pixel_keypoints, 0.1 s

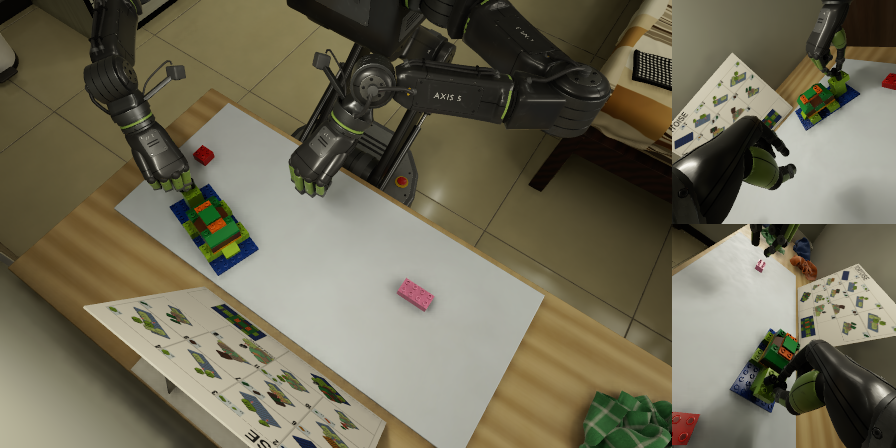R -299 -80 910, -4 47 88, 62 71 -35, 3, tips 14 33 124, 16 57 125, 7 45 63, -10 43 56, -22 42 51. L -42 -73 836, -3 47 88, 78 -54 31, 5, tips 15 -32 125, 15 -61 126, 6 -44 74, -10 -40 66, -22 -39 59. Base. Camera 877, 3 -46 -89

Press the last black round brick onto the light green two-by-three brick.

R328380498344431497348440500t502512497i502489496m500500500r500500500l500500500 L474375500480433499471441501t500500500i501500499m500500500r500500500l500500501 B500500500
